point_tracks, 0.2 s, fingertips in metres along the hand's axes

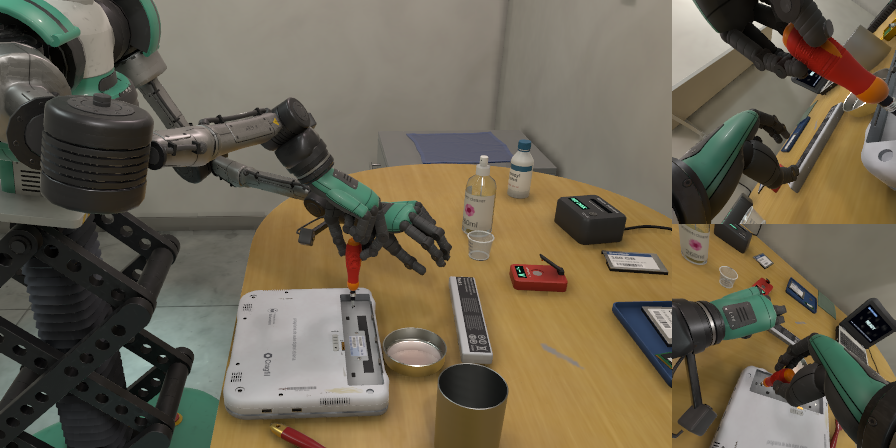R 28 37 958, -1 90 43, 99 6 -10, 14, tips 14 31 124, 23 58 125, 5 63 124, -10 43 56, -22 42 51. L 154 63 1030, 69 72 7, -47 36 81, 44, tips 15 -17 124, 23 -76 125, 6 -76 125, -10 -40 66, -22 -39 59. Camera 574, 0 -90 -43
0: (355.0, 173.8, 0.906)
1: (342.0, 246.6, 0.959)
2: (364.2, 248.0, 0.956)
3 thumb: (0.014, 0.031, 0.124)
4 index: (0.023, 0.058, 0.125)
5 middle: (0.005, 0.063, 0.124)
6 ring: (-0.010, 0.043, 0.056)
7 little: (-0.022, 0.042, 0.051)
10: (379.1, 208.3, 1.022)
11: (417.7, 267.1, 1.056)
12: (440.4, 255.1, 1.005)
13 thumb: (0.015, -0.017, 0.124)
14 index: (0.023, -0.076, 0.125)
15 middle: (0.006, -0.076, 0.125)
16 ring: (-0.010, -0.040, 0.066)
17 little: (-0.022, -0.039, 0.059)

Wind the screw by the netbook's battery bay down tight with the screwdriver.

0: (356.0, 175.3, 0.907)
1: (348.1, 246.9, 0.964)
2: (359.5, 250.5, 0.954)
3 thumb: (0.017, 0.058, 0.114)
4 index: (0.022, 0.051, 0.123)
5 middle: (0.005, 0.045, 0.117)
6 ring: (-0.010, 0.043, 0.055)
10: (379.4, 208.4, 1.022)
11: (417.8, 267.2, 1.056)
12: (440.7, 255.2, 1.005)
17 little: (-0.021, -0.039, 0.060)
